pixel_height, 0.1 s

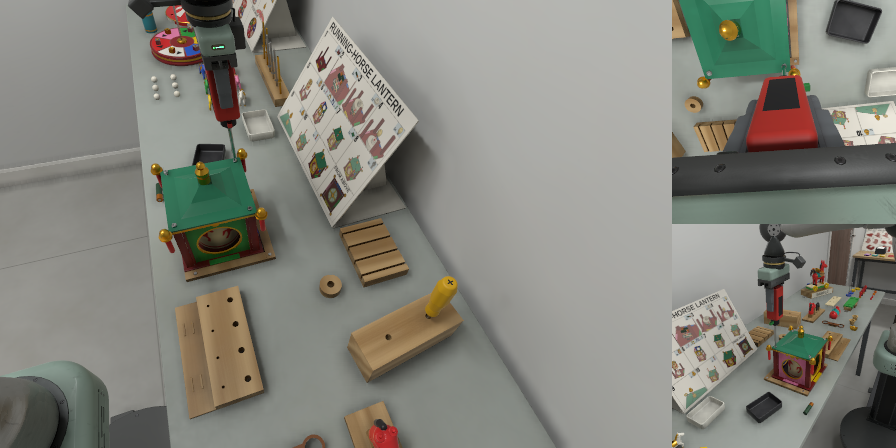R -161 385 572, 0 100 1, -35 0 94, 42. Base. Camera 684, 6 79 61, 100 -8 0

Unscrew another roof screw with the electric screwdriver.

R223094291499500500490
